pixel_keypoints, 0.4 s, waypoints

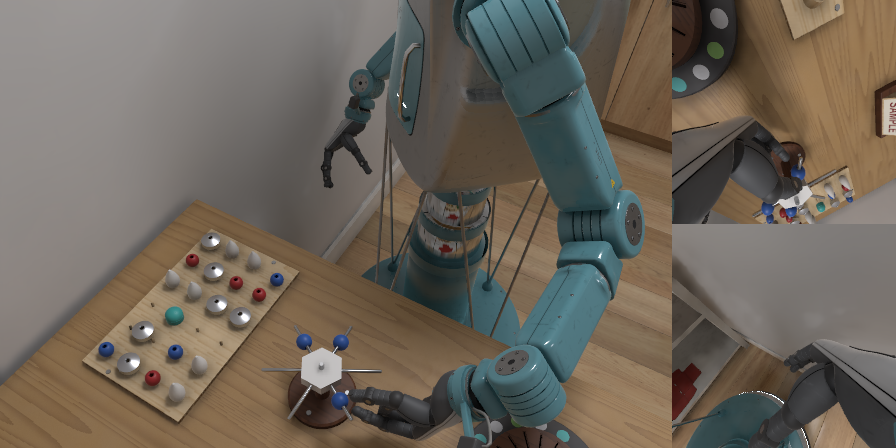R 27 -115 1502, 24 97 -5, -81 23 54, 96, tips 15 -12 123, 21 106 124, 4 106 125. L 32 236 811, -96 -12 24, -10 -66 -75, 16, tips 14 -25 124, 15 -68 125, 7 -44 66. Base. Camera 1598, 0 -67 -74

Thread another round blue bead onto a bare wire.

L619787450524729461525758460t501500500i500500500m499500505 B500500500
